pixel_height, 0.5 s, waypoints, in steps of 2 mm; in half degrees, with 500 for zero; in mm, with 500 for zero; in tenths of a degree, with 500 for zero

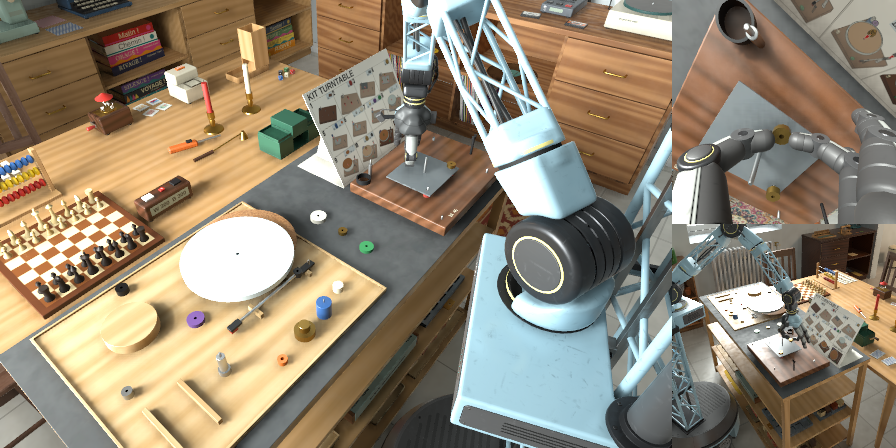R 207 798 1174, 0 100 0, 7 0 100, 16, tips 0 -23 158, 30 97 176, 0 16 160, -30 95 176. Base. Camera 1709, -1 67 74, 100 1 0

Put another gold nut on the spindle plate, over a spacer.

R407158452500500500485t500507497i500500500m500490495 B500500500
